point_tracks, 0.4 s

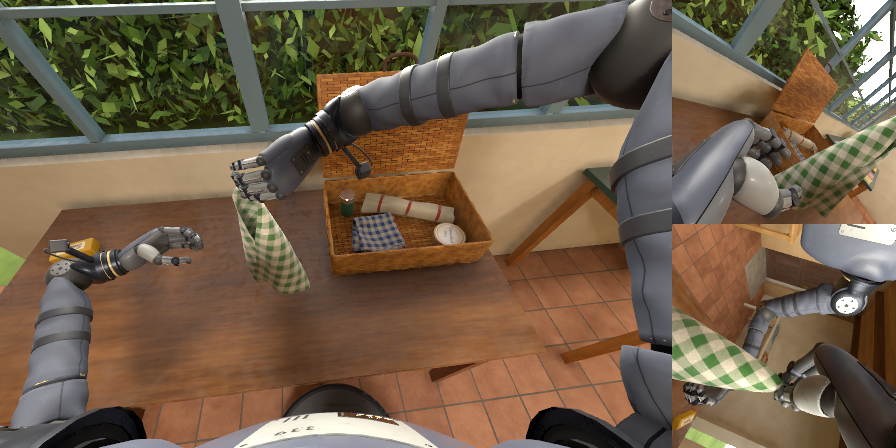R -152 -65 439, -89 12 44, -19 77 -60, 0, tips 16 49 124, 23 57 127, 4 45 125, -12 47 122, -28 49 109. L -332 59 584, 97 22 6, -14 78 -61, 35, tips 15 -22 124, 21 -72 125, 4 -72 125, -12 -73 122, -28 -75 109. Base. Head 0 52. Camera 764, 0 -62 -79
0: (305.3, 170.8, 0.387)
1: (249.2, 181.6, 0.445)
2: (244.5, 189.5, 0.433)
3: (0.016, 0.049, 0.124)
4: (0.023, 0.057, 0.127)
5: (0.004, 0.045, 0.125)
6: (-0.012, 0.047, 0.122)
7: (-0.028, 0.049, 0.109)
10: (136.2, 237.4, 0.577)
11: (183.7, 259.4, 0.568)
12: (195.4, 239.1, 0.601)
13: (0.015, -0.022, 0.124)
14: (0.021, -0.072, 0.125)
15: (0.004, -0.072, 0.125)
16: (-0.012, -0.073, 0.122)
17: (-0.028, -0.075, 0.109)
base: (0.000, 0.000, 0.000)
head: (0.001, 0.907)

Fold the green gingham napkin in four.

0: (306.4, 166.7, 0.392)
1: (247.4, 183.1, 0.442)
2: (244.1, 191.3, 0.430)
3: (0.017, 0.068, 0.116)
4: (0.020, 0.040, 0.121)
5: (0.004, 0.041, 0.122)
10: (137.1, 236.3, 0.576)
11: (184.4, 258.3, 0.566)
12: (196.1, 238.1, 0.599)
14: (0.021, -0.072, 0.126)
16: (-0.013, -0.073, 0.122)
